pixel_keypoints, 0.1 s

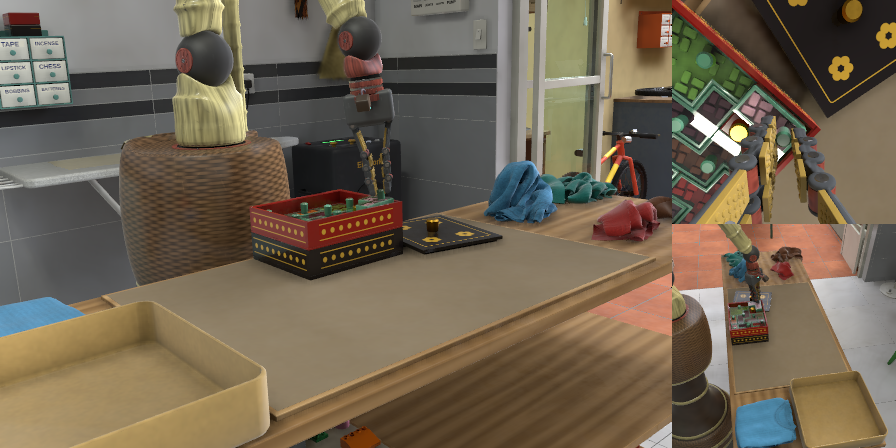R 86 -79 1332, 15 96 23, 98 -12 -15, 13. Base. Camera 398, -4 -97 -24

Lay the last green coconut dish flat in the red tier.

R534349500538441499548439500
